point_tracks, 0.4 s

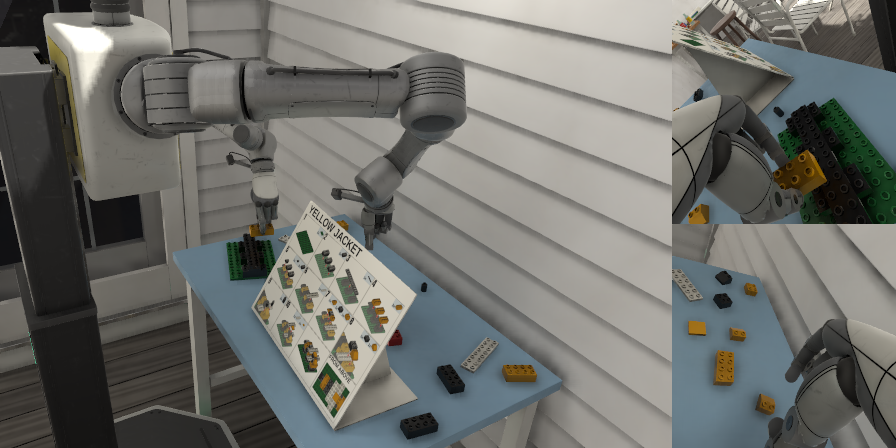R 84 44 1382, -5 89 46, 24 -43 87, 26, tips 15 21 122, 17 80 124, 7 47 80, -11 43 71. L -206 7 1592, -5 89 46, -27 -46 85, 14, tips 15 -29 134, 16 -70 135, 7 -48 68, -11 -47 60. Base. Camera 1572, 6 -89 -46
0: (374.3, 195.9, 1.327)
1: (368.4, 245.9, 1.362)
2: (371.9, 237.1, 1.402)
3: (0.015, 0.021, 0.122)
4: (0.017, 0.080, 0.124)
5: (0.007, 0.047, 0.080)
6: (-0.011, 0.043, 0.071)
10: (260.0, 185.6, 1.537)
11: (259.6, 222.6, 1.607)
12: (261.6, 228.2, 1.578)
13: (0.015, -0.029, 0.134)
14: (0.016, -0.070, 0.135)
15: (0.007, -0.048, 0.068)
16: (-0.011, -0.047, 0.060)
base: (0.000, 0.000, 0.000)

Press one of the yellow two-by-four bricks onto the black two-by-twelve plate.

0: (374.4, 195.9, 1.327)
1: (368.5, 245.8, 1.362)
2: (371.9, 237.1, 1.402)
3: (0.015, 0.022, 0.122)
4: (0.017, 0.079, 0.124)
10: (248.3, 190.1, 1.548)
11: (248.5, 227.9, 1.612)
12: (249.2, 231.2, 1.594)
13: (0.019, -0.065, 0.120)
14: (0.023, -0.036, 0.119)
16: (-0.011, -0.046, 0.061)
